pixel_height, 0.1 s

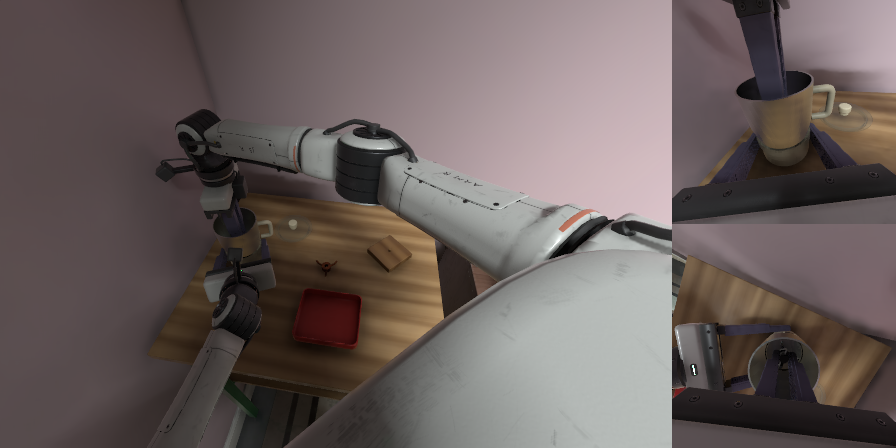R -226 486 432, 0 100 0, -11 0 99, 17. L -227 537 432, -25 40 88, 96 0 27, 85. Base. Head -35 46. Camera 561, 0 72 69, 100 0 0

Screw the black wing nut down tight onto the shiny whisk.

R238234075500551500483 L244249023499500500490 B500500500 E501500
